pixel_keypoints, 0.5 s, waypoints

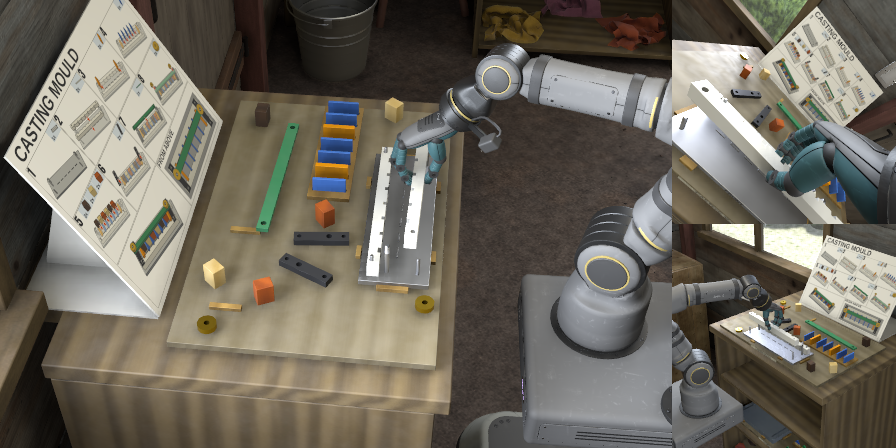R 121 -70 1537, 1 72 69, -99 -9 10, 13, tips 13 26 104, 20 51 105, 6 51 105. Base. Camera 1112, -1 -73 -69

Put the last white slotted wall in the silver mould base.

R587347507590443507577441507t501515495i499493498m500493497 B500500500
